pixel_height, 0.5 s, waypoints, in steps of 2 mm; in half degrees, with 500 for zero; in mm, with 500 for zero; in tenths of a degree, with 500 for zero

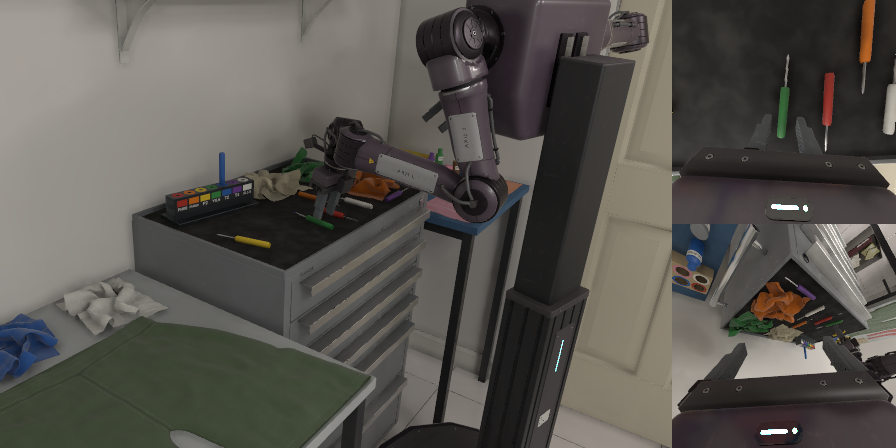R 303 387 1694, -72 67 -18, 24 0 -97, 110. L 8 546 1368, -18 97 15, 65 0 76, 34. Base. Camera 1545, 3 39 92, 100 -7 0

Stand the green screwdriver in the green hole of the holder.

R434121579 L323217492501500500500 B500500500
